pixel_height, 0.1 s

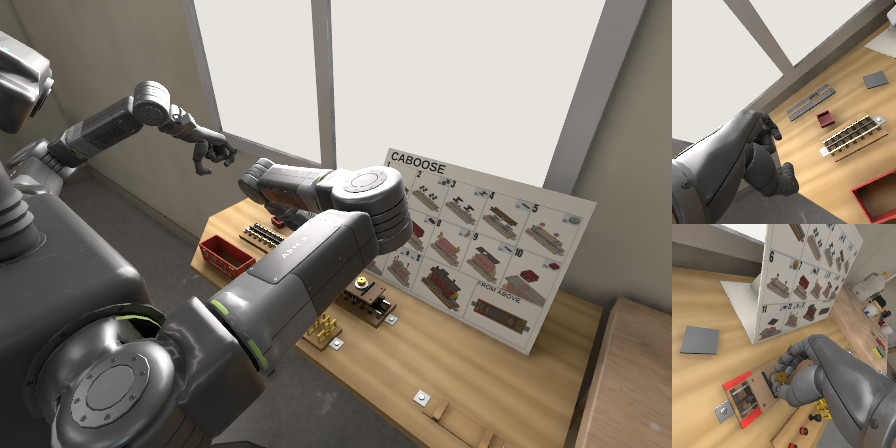R -53 511 617, 0 100 0, 99 0 -14, 15, tips 15 31 124, 24 60 126, 5 62 126, -10 43 56, -22 42 51. L -320 389 825, 0 100 0, -65 0 -76, 23, tips 17 -20 106, 17 -74 107, 6 -44 74, -10 -40 66, -21 -39 59. Base. Camera 586, -2 56 82, 100 3 0

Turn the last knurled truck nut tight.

R320255076500461500506t500496500i500503500m500503500r500500500l500500500 L217170197500500500501t500501500i500500500m500500500r500500499l500500500 B500500500
